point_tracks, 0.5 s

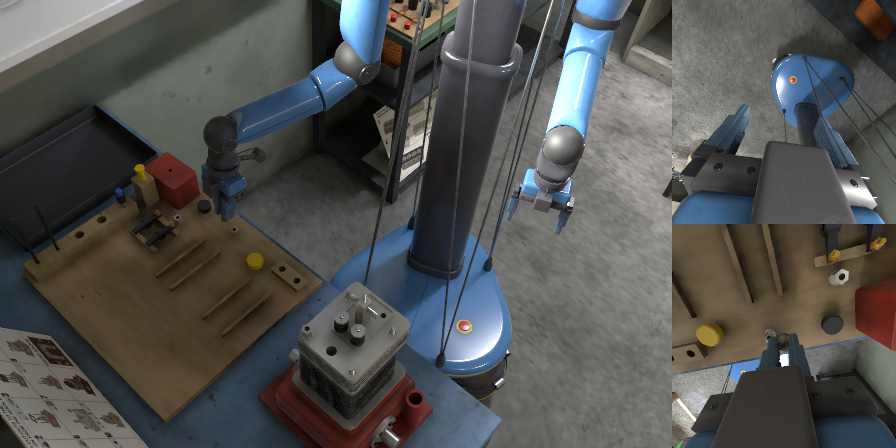R -251 -29 1556, -9 68 73, -71 -56 43, 16. L 430 -10 1493, -2 63 78, -94 -29 21, 94. Base. Camera 2040, 2 -63 -78
0: (222.4, 171.1, 1.469)
1: (229.0, 214.6, 1.548)
2: (218.7, 205.7, 1.564)
10: (548.1, 181.2, 1.400)
11: (507.6, 211.1, 1.505)
12: (560.0, 226.2, 1.482)
base: (0.000, 0.000, 0.000)

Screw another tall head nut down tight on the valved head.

0: (251.5, 176.7, 1.375)
1: (254.6, 222.1, 1.455)
2: (247.2, 212.9, 1.470)
10: (548.3, 181.3, 1.400)
11: (507.8, 211.2, 1.505)
12: (560.2, 226.3, 1.482)
